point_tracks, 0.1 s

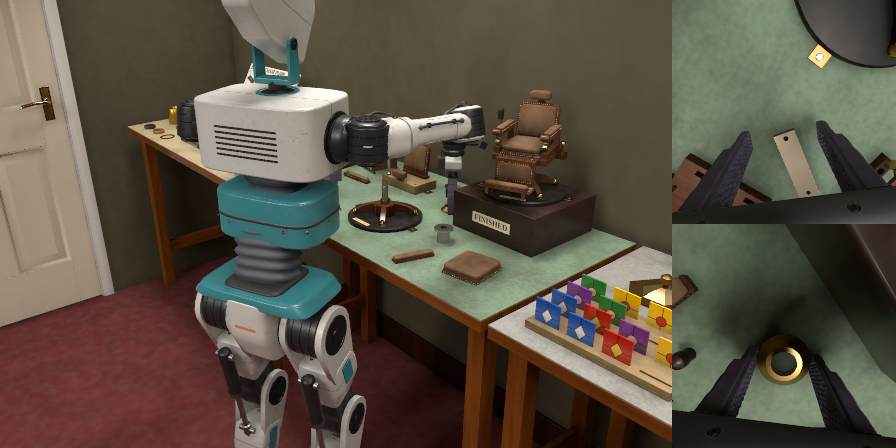R 352 -54 1949, 4 92 40, -15 40 -90, 61. L 0 -135 2052, 4 92 40, -15 40 -90, 76. Base. Camera 753, -4 -92 -40
0: (452.0, 167.9, 1.901)
1: (450.4, 200.4, 1.986)
2: (450.7, 210.4, 1.913)
10: (333.6, 144.8, 2.004)
11: (332.7, 186.0, 2.009)
12: (337.2, 175.9, 2.095)
base: (0.000, 0.000, 0.000)

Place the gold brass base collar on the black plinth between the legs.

0: (452.0, 164.6, 1.896)
1: (450.3, 197.9, 1.977)
2: (450.6, 206.6, 1.912)
10: (333.6, 144.8, 2.004)
11: (332.8, 186.1, 2.009)
12: (337.2, 175.8, 2.095)
